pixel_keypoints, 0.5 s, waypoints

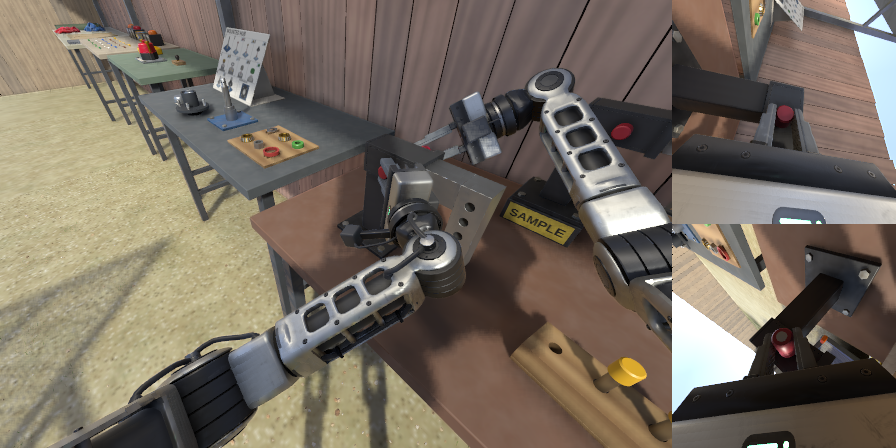R 165 -135 523, -84 34 42, 43 89 13, 25. L 87 -89 468, -12 -65 75, 1 -76 -65, 22. Base. Camera 419, 0 -76 -65

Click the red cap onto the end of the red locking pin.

R651349509579370508591417513 L573483506555394491549444520 B500500500
